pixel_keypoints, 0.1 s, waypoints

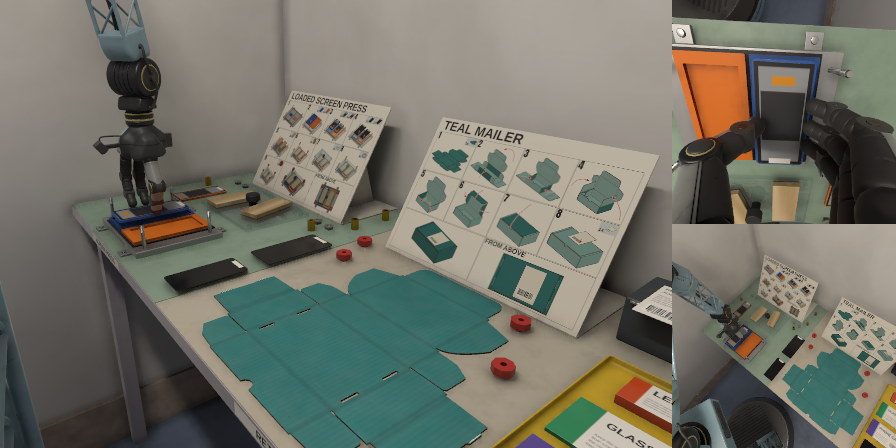R -434 -55 1157, -2 93 36, -61 -30 73, 49, tips 0 -37 176, 30 35 178, 0 35 178, -30 35 178. Base. Camera 435, 1 -93 -37

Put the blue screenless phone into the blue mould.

R309391501320471507312462498t500510498i500495499m500495499r500494499 B500500500
